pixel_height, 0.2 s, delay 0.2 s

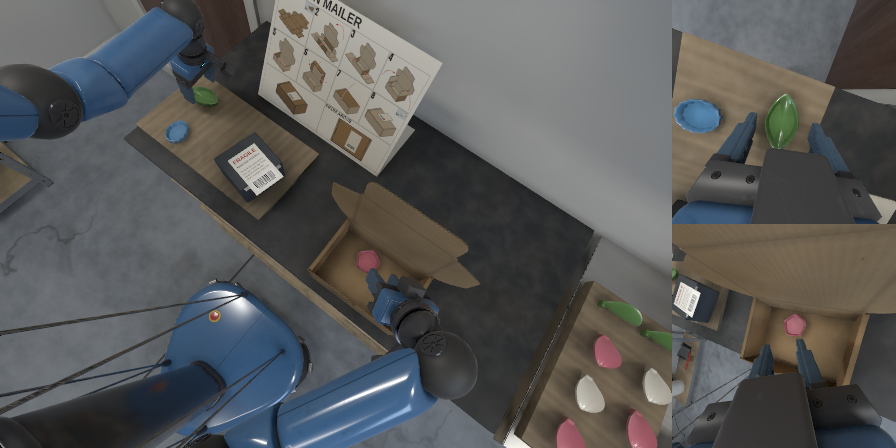R 118 578 84, -15 81 57, 93 31 -19, 34. L -331 670 607, -23 97 12, 49 0 87, 74. Base. Camera 726, 5 95 32, 100 -5 0

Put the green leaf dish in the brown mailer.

R381279147 L202092031500500500500 B500500500
